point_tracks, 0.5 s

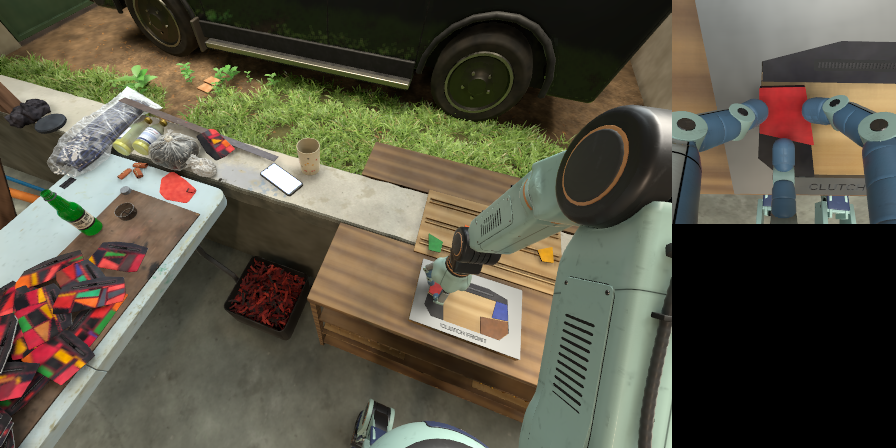R 282 176 793, 0 53 85, 65 65 -40, 29, tips 0 -22 147, 20 12 147, -19 11 146. Base. Camera 808, 0 -54 -84
0: (452.4, 270.1, 0.691)
1: (430.4, 280.5, 0.803)
2: (444.5, 293.7, 0.783)
3: (0.000, -0.022, 0.147)
4: (0.020, 0.012, 0.147)
5: (-0.019, 0.011, 0.146)
base: (0.000, 0.000, 0.000)

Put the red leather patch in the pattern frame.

0: (452.2, 271.0, 0.693)
1: (432.5, 283.1, 0.802)
2: (442.0, 292.5, 0.788)
3: (0.000, -0.019, 0.145)
4: (0.015, 0.009, 0.145)
5: (-0.016, 0.010, 0.145)
